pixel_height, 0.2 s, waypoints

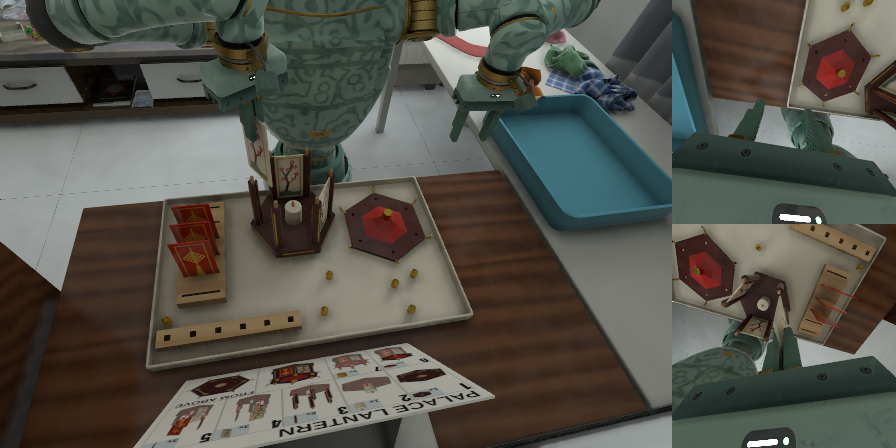R -103 392 467, 1 100 -1, -74 0 -67, 2. L 308 471 589, 1 100 0, -99 1 -11, 52. Base. Camera 721, 6 80 59, 100 -7 0

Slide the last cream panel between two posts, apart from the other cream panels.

R254139307501502500498 L469133249 B500500500
